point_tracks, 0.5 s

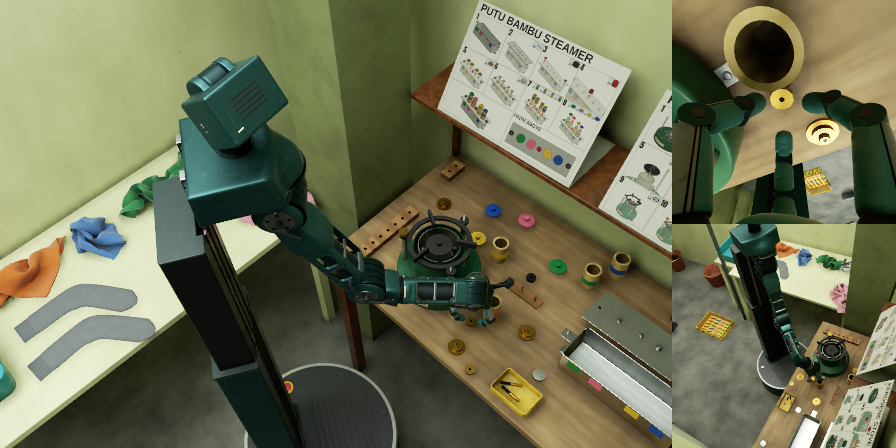R 371 245 1778, 10 61 79, -30 77 -56, 40, tips 0 -28 152, 25 14 152, -25 14 152. Base. Camera 1648, -11 -60 -79
0: (474.5, 290.2, 1.684)
1: (473.6, 304.1, 1.795)
2: (469.5, 322.9, 1.762)
3: (0.000, -0.028, 0.152)
4: (0.025, 0.014, 0.152)
5: (-0.025, 0.014, 0.152)
base: (0.000, 0.000, 0.000)

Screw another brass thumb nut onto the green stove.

0: (473.5, 292.8, 1.698)
1: (473.0, 306.4, 1.809)
2: (468.4, 325.1, 1.776)
3: (0.000, -0.029, 0.152)
4: (0.024, 0.014, 0.152)
